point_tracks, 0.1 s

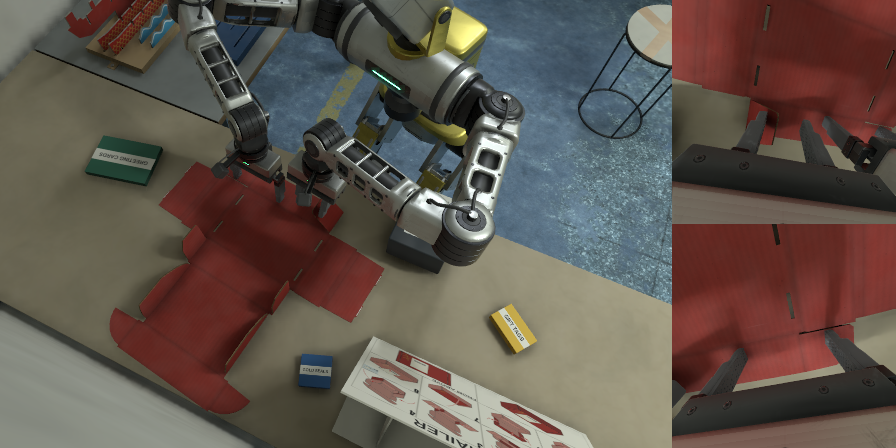R -176 -90 1127, -4 50 87, -85 -47 23, 108. L -52 -41 1054, -15 52 84, -85 -51 16, 47. Base. Camera 990, -1 -43 -90
0: (251.8, 150.5, 1.023)
1: (280.8, 196.6, 1.112)
2: (234.8, 170.9, 1.142)
10: (317.6, 169.2, 0.953)
11: (297.5, 195.8, 1.060)
12: (323.8, 211.5, 1.049)
base: (0.000, 0.000, 0.000)

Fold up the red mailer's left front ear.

0: (253.6, 154.2, 1.032)
1: (281.6, 199.4, 1.123)
2: (235.4, 172.9, 1.151)
10: (311.7, 170.9, 0.972)
11: (292.5, 196.7, 1.078)
12: (318.3, 212.2, 1.068)
